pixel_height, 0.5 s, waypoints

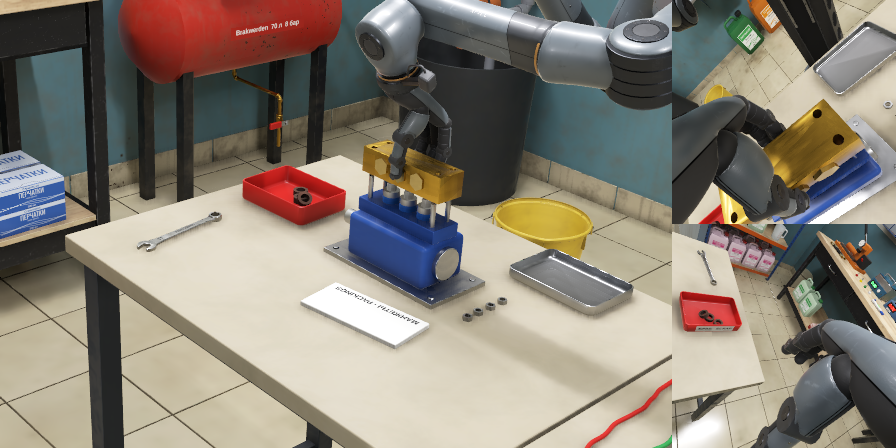R 205 525 1914, 0 100 0, -100 0 3, 96, tips 17 -13 122, 29 106 123, 6 107 125, -18 107 121. L 148 622 1521, -17 98 -11, -74 -21 -64, 52, tips 17 -13 124, 27 -80 125, 6 -81 125, -16 -81 121. Base. Camera 787, 2 43 90, 100 -5 0

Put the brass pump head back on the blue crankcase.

R437032263500500500500 L413172158500500500485t502467493i498520496m500512497r500503500 B500500500
